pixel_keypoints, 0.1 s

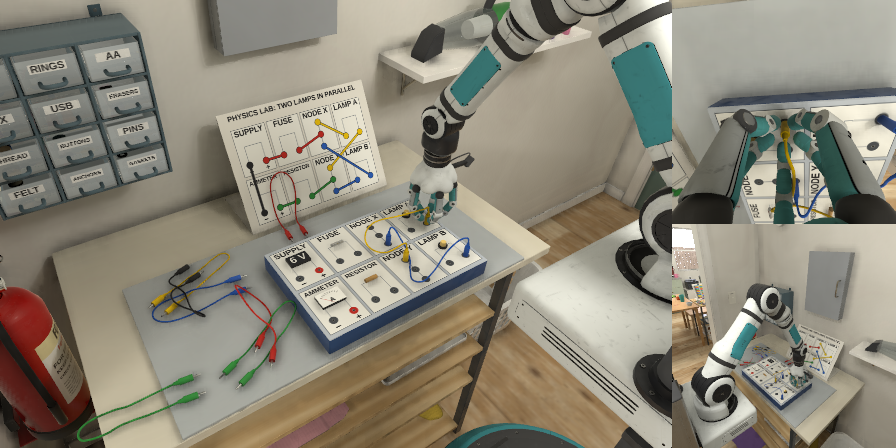R 221 -27 1183, 0 75 66, -43 59 -68, 24, tips 0 -20 147, 20 -7 146, 12 16 147, -12 16 147, -19 -6 147. Base. Camera 811, 1 -77 -63

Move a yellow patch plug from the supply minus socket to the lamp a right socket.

R597417495594469498588488493t500501500i500500500m500500500r500500500l500500501 B500500500
